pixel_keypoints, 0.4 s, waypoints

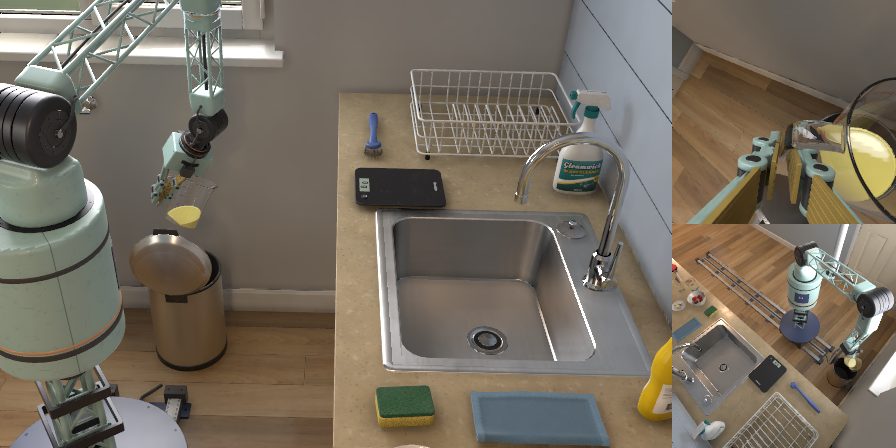R -534 -82 2352, -54 58 61, 81 18 55, 9. Base. Camera 1954, 2 -82 -58

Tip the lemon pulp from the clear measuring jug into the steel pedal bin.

R327442522307469526313474522 B500500500
